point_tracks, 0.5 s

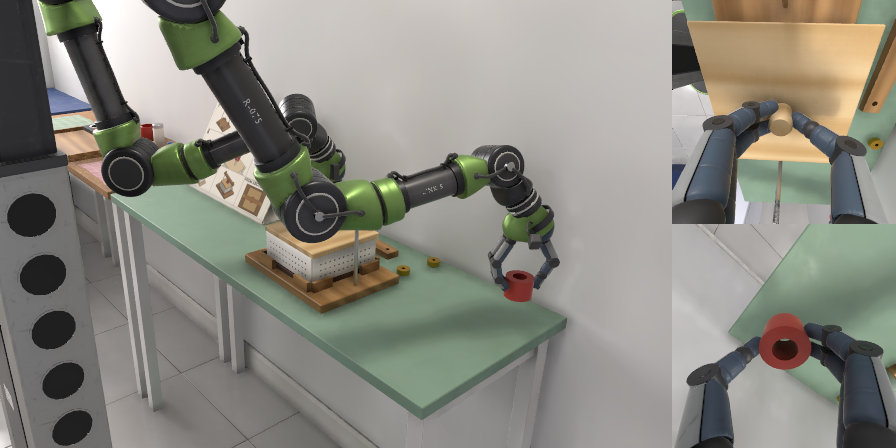R 345 106 1155, -1 92 39, -100 -2 3, 43, tips 0 -30 145, 12 29 146, -12 29 146. L -28 -10 1315, -5 92 38, 82 -17 54, 13, tips 0 15 144, 12 -14 145, -12 -16 146. Base. Camera 631, 1 -92 -39
0: (527.7, 220.7, 1.108)
1: (535.9, 280.1, 1.154)
2: (502.3, 279.2, 1.156)
3: (0.000, -0.030, 0.145)
4: (0.012, 0.029, 0.146)
5: (-0.012, 0.029, 0.146)
10: (324.6, 164.5, 1.269)
11: (328.2, 217.2, 1.323)
12: (315.4, 219.8, 1.306)
13: (0.000, 0.015, 0.144)
14: (0.012, -0.014, 0.145)
15: (-0.012, -0.016, 0.146)
base: (0.000, 0.000, 0.000)

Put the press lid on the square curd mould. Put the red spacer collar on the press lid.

0: (517.9, 198.0, 1.102)
1: (522.2, 258.4, 1.149)
2: (496.8, 258.0, 1.149)
3: (0.000, -0.011, 0.139)
4: (0.012, 0.012, 0.141)
5: (-0.012, 0.011, 0.140)
10: (324.5, 164.6, 1.268)
11: (328.4, 217.4, 1.322)
12: (315.2, 220.1, 1.304)
13: (0.000, 0.016, 0.144)
14: (0.012, -0.016, 0.146)
15: (-0.012, -0.017, 0.146)
